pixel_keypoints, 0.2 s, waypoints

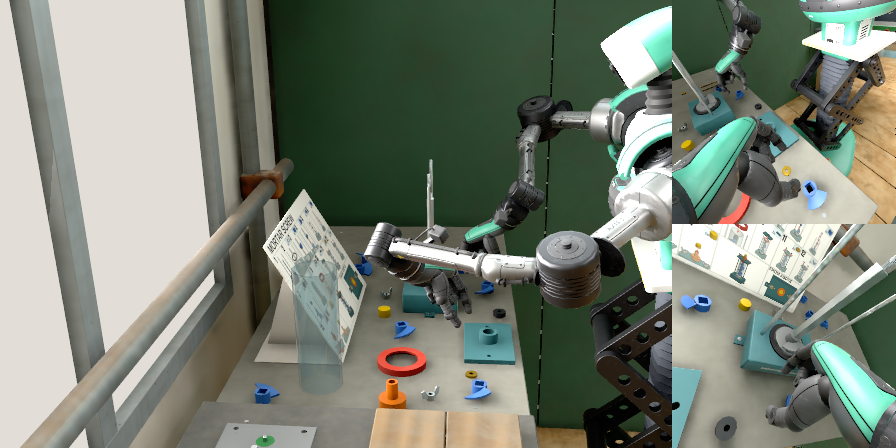R 338 110 1813, 6 95 32, -84 -13 53, 32, tips 15 14 124, 15 78 125, 6 44 74, -10 40 66, -21 39 59. L 239 171 1457, 48 88 5, -48 31 -82, 27, tips 15 -18 124, 15 -76 125, 6 -43 75, -10 -40 66, -21 -39 60. Base. Camera 795, -5 -95 -32

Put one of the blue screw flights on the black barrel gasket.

R641497500650571501632566499t500504500i500496500m500499501r500500500l500500501 L604589518624681505641666501t500501500i500501500m500500500r500500500l500500500
